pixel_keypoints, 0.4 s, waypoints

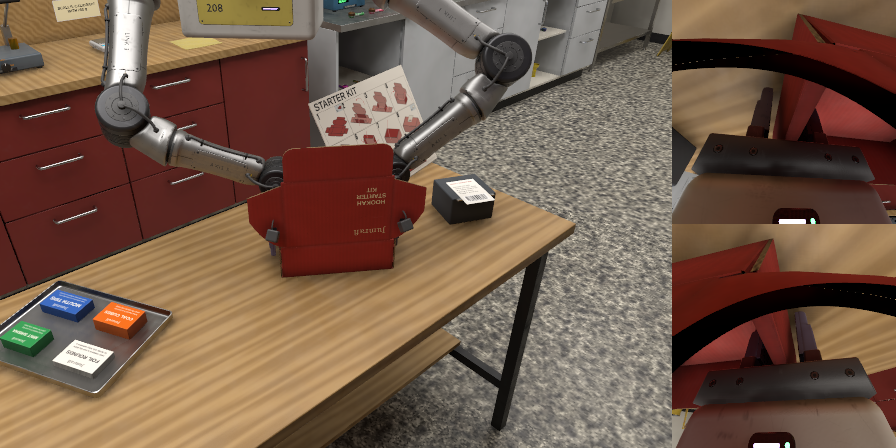R -123 50 1251, 0 84 54, -99 7 -11, 28. L 114 33 1278, 0 85 53, -99 7 -11, 28. Base. Camera 740, 0 -85 -53

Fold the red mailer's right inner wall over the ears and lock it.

R440430476 L552420477
